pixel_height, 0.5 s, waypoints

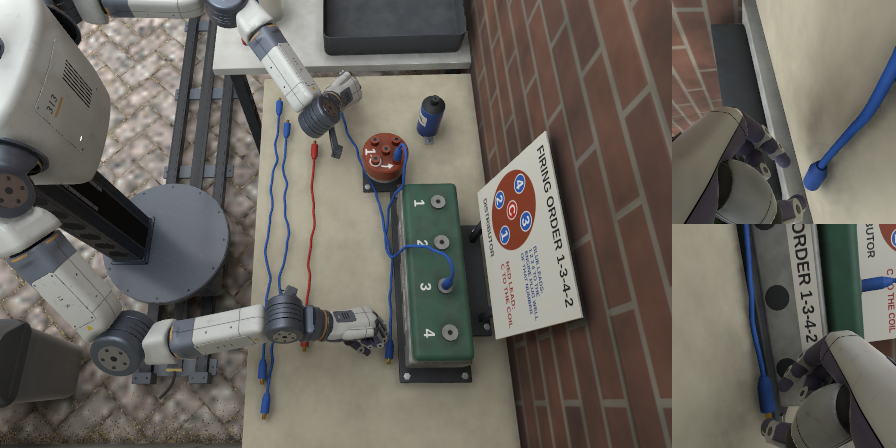R 48 994 114, 45 75 -48, 84 -18 50, 16, tips 15 25 125, 15 69 125, 7 44 75, -10 40 66, -22 39 59. L -29 995 752, -32 64 69, -91 0 -42, 17, tips 15 -24 124, 15 -69 126, 6 -43 74, -10 -40 66, -22 -39 59. Base. Camera 1031, -3 93 36, 100 3 0

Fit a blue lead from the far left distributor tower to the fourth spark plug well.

R386348025497514505501t500500500i500500500m500500500r500500500l500500500 L337090036t500500500i500500499m500499500r500500500l500500500 B500500500
